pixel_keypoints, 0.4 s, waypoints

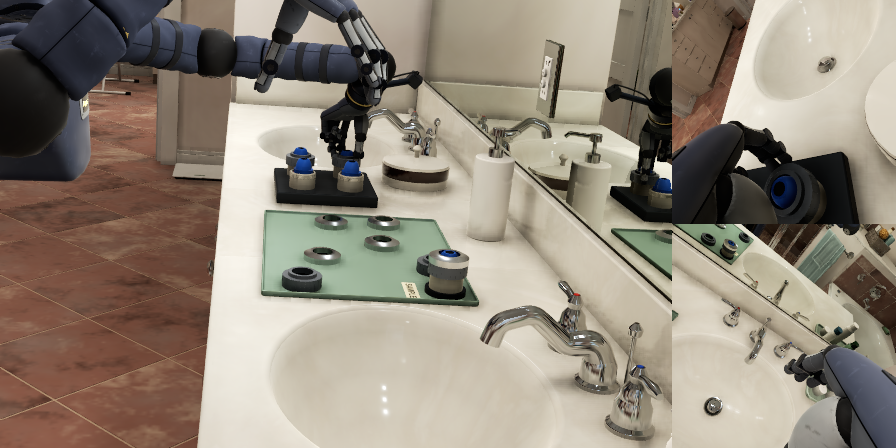R -19 -147 1026, -8 95 29, 100 8 2, 96, tips 15 -12 123, 21 106 124, 4 106 125, -13 107 122, -28 104 102. L 22 -133 1916, -8 95 29, 48 29 -83, 58, tips 15 -10 124, 23 -83 125, 7 -83 125, -10 -40 66, -21 -40 59. Base. Camera 497, 8 -95 -29

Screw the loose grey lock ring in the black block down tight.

R490131500 L515309500514404503506393497t500495500i500505500m500505500r500500499l499500499 B500500500
